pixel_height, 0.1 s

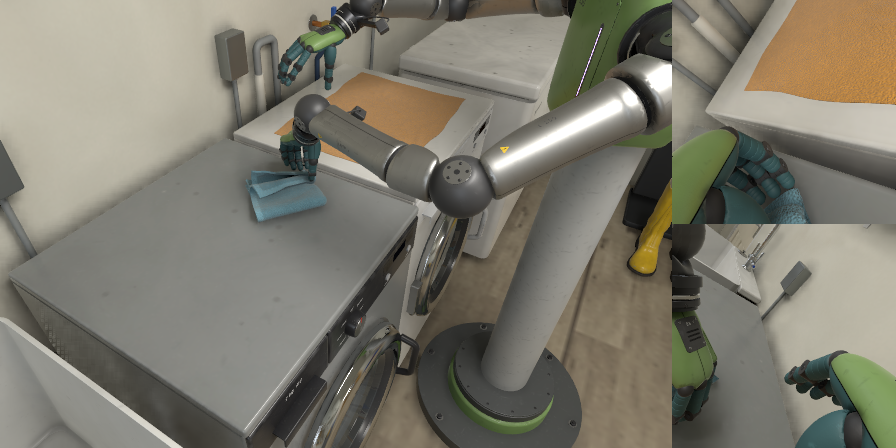R -59 447 1039, -29 94 -15, -78 -33 -53, 96, tips 15 -12 123, 21 106 124, 4 106 125, -13 107 122, -28 102 103. L -58 604 909, 0 100 0, 33 0 -94, 36, tips 15 -21 124, 21 -72 126, 4 -73 125, -12 -73 122, -28 -75 109. Camera 634, 1 65 76, 100 -1 0

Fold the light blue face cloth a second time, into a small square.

R307082187t500500500i500500500m500500500r500500500 L307169029500500500501t500500500i500500500m500500500r499500500l500500500
